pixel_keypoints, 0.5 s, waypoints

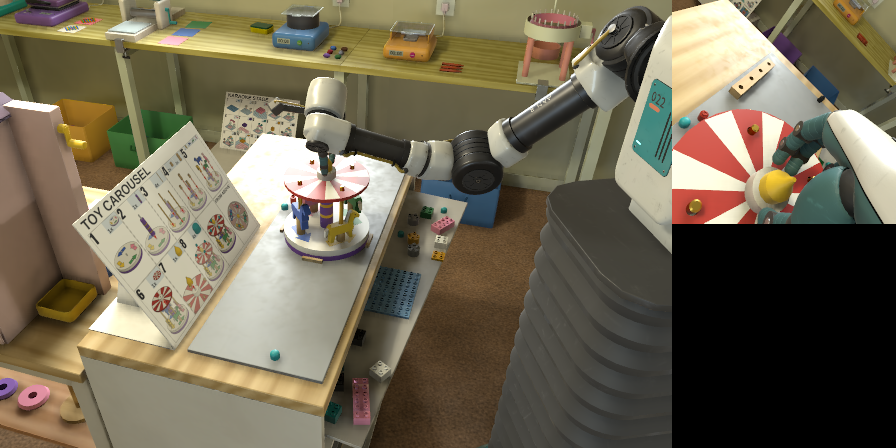R -21 -133 1304, 0 81 58, 12 -58 81, 38, tips 15 20 124, 24 75 125, 7 73 125, -10 41 59, -22 40 54. Base. Camera 1652, 0 -81 -58

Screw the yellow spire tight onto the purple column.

R488333501493417504485400498t500501500i499497500m500499500r500499505l500499506 B500500500
